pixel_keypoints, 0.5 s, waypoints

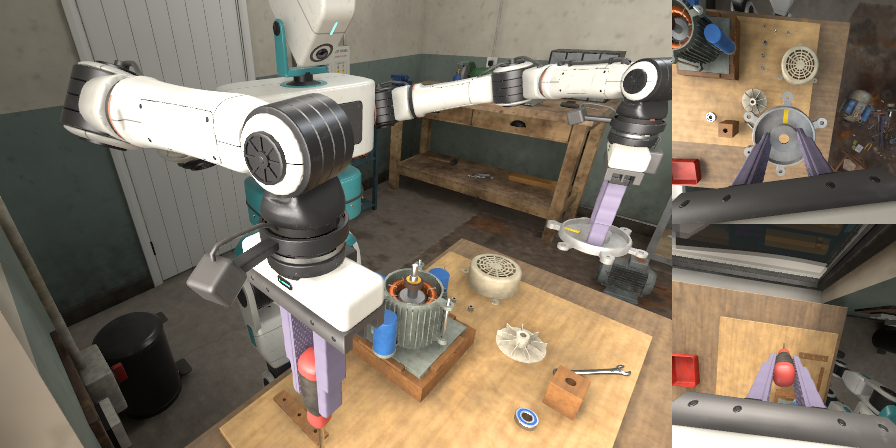R -20 170 386, 3 87 49, -70 -33 63, 28. L 473 13 679, 1 87 49, 53 -42 74, 47. Base. Camera 597, -2 -87 -49

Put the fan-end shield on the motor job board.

R473609500487752523473734478 L765529614745592596745616614
